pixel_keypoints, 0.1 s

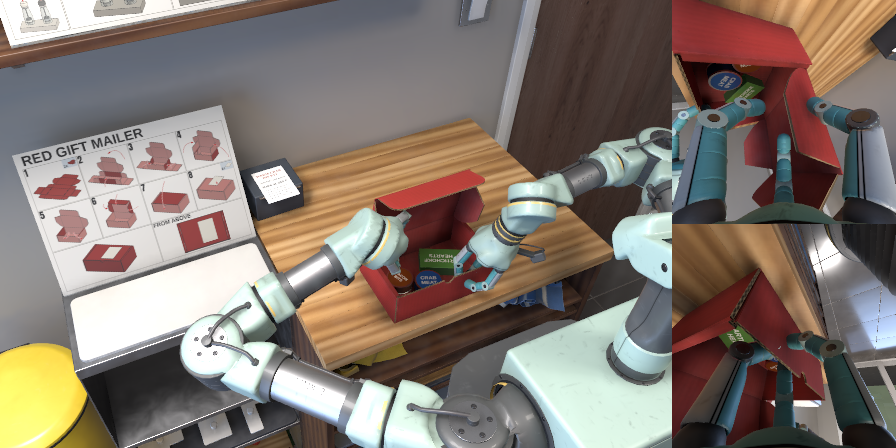R 263 108 1221, -31 60 73, -54 52 -66, 0, tips 0 -4 145, 8 6 145, -5 4 146. L 98 31 1165, 20 3 98, -96 -18 20, 53, tips 0 38 147, 28 -16 146, -28 -17 147. Base. Camera 981, -1 -72 -69

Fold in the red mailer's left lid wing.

R658531504634569514623595494t500526480i470480472m532481468 L559512515552510512579518515t500489497i490506497m511506496 B500500500
